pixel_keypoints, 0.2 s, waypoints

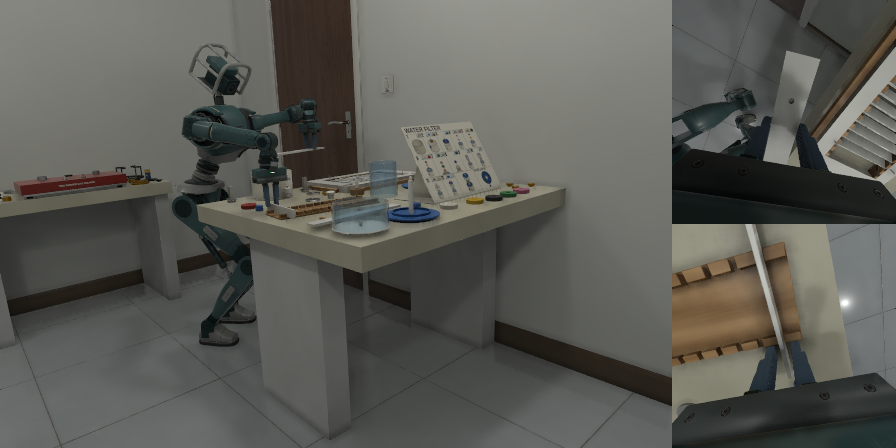R -221 -73 1622, 5 97 22, -84 16 -51, 21. L -126 -384 2361, 6 97 22, 82 8 -56, 35. Base. Camera 1055, -6 -97 -22

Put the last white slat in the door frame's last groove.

R433415500441466500430468500 L473348500475384504473385496 B500500500
